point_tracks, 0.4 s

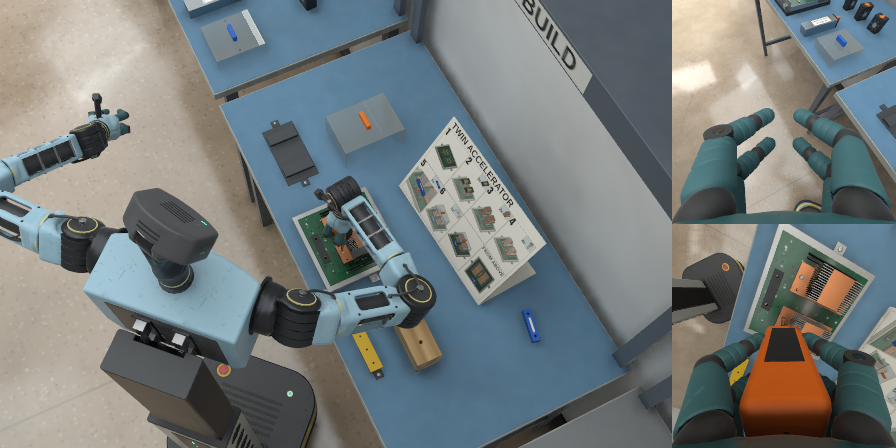R 20 17 2026, 1 39 92, 64 -71 30, 35, tips 19 -26 130, 19 25 130, -19 23 130, -19 -23 130. L -586 -276 2068, 1 -35 94, 100 0 -2, 19, tips 19 17 131, 19 -18 131, -19 -17 131, -19 18 131. Base. Camera 2907, -1 -41 -91
0: (343.1, 210.7, 1.916)
1: (336.2, 237.2, 2.018)
2: (349.7, 222.2, 2.034)
3: (0.019, -0.026, 0.130)
4: (0.019, 0.025, 0.130)
5: (-0.019, 0.023, 0.130)
6: (-0.019, -0.023, 0.130)
10: (98.9, 129.2, 1.956)
11: (119.8, 118.2, 2.068)
12: (105.1, 118.2, 2.069)
13: (0.019, 0.017, 0.131)
14: (0.019, -0.018, 0.131)
15: (-0.019, -0.017, 0.131)
16: (-0.019, 0.018, 0.131)
base: (0.000, 0.000, 0.000)

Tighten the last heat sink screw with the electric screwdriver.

0: (343.0, 211.8, 1.920)
1: (338.0, 236.1, 2.024)
2: (347.8, 225.1, 2.036)
3: (0.018, 0.008, 0.114)
4: (0.020, -0.022, 0.099)
5: (-0.018, -0.020, 0.103)
6: (-0.018, 0.021, 0.103)
10: (98.9, 129.3, 1.956)
11: (119.7, 118.3, 2.068)
12: (105.0, 118.3, 2.069)
